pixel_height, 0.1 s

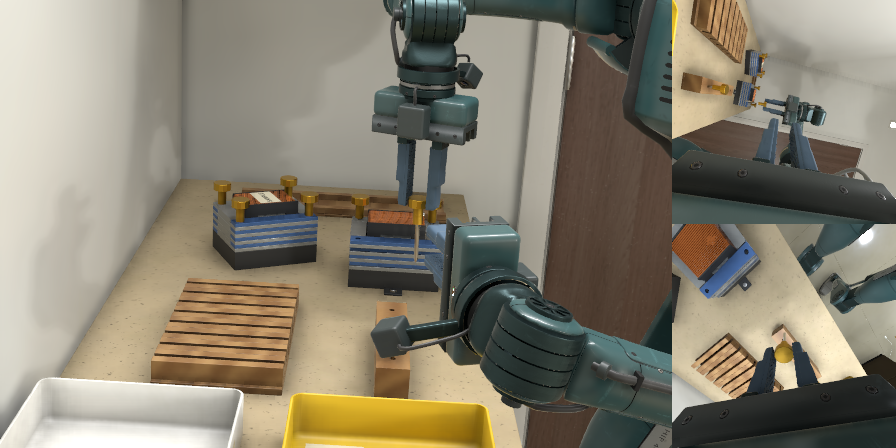R 115 380 1240, 0 100 -1, 90 0 -44, 24. L 108 333 930, -23 -1 97, -1 -100 -1, 17. Base. Camera 553, 2 32 95, 100 -5 0

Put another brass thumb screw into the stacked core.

R427184168501500499490 L439248219 B500500500
